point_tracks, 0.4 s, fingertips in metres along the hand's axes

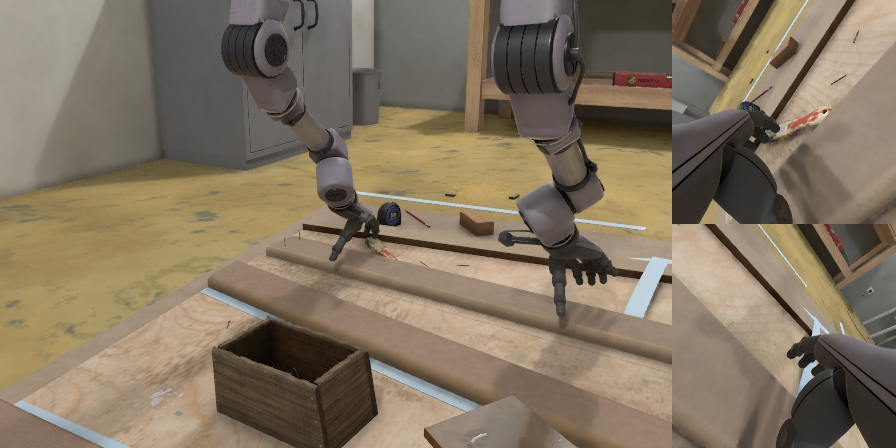R 437 135 1201, 23 95 19, 59 -30 75, 96, tips 15 -26 117, 28 120 116, 5 120 117, -17 119 113, -42 111 97. L 35 51 1481, -18 84 51, -59 32 -74, 96, tips 16 25 117, 28 -122 113, 5 -121 116, -18 -120 113, -42 -113 95. Base. Camera 573, -2 -95 -31
0: (562.6, 234.4, 1.178)
1: (563.2, 309.0, 1.157)
2: (583.2, 284.9, 1.244)
3 thumb: (0.015, -0.026, 0.117)
4 index: (0.028, 0.120, 0.116)
5 middle: (0.005, 0.120, 0.117)
6 ring: (-0.017, 0.119, 0.113)
7 little: (-0.042, 0.111, 0.097)
10: (361.4, 200.1, 1.421)
11: (335.7, 254.9, 1.438)
12: (364.8, 237.1, 1.525)
13 thumb: (0.016, 0.025, 0.117)
14 index: (0.028, -0.122, 0.113)
15 middle: (0.005, -0.121, 0.116)
16 ring: (-0.018, -0.120, 0.113)
17 little: (-0.042, -0.113, 0.095)
base: (0.000, 0.000, 0.000)

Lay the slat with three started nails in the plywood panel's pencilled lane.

0: (550.8, 203.5, 1.151)
1: (562.6, 278.9, 1.124)
2: (583.2, 253.3, 1.209)
3 thumb: (0.015, -0.027, 0.116)
4 index: (0.028, 0.119, 0.116)
6 ring: (-0.018, 0.119, 0.113)
7 little: (-0.042, 0.114, 0.094)
10: (361.0, 174.7, 1.380)
11: (330.0, 228.4, 1.405)
12: (360.3, 210.9, 1.491)
13 thumb: (0.015, 0.027, 0.116)
14 index: (0.028, -0.120, 0.115)
15 middle: (0.005, -0.120, 0.117)
16 ring: (-0.017, -0.120, 0.113)
17 little: (-0.043, -0.114, 0.094)
